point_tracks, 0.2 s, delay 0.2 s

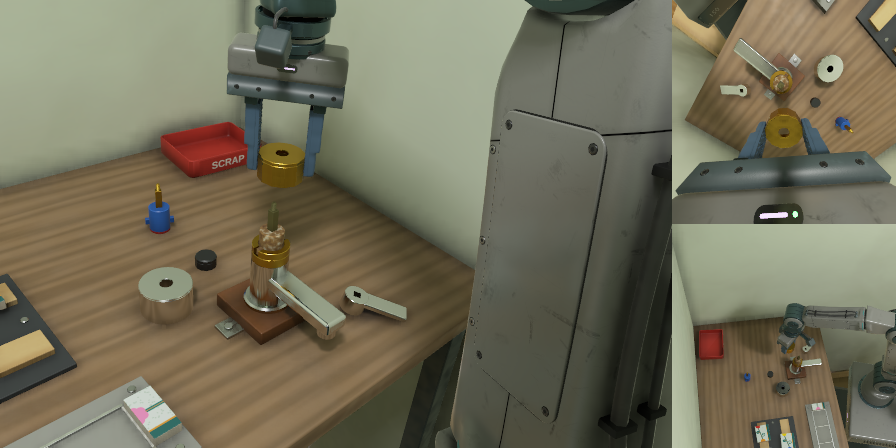R -57 -68 622, -12 83 55, -99 -12 -4, 48. Camera 452, 12 -83 -54
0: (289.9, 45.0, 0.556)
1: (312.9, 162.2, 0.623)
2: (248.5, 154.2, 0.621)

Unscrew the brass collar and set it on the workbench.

0: (288.5, 114.6, 0.643)
1: (302.7, 213.7, 0.704)
2: (258.2, 200.7, 0.715)
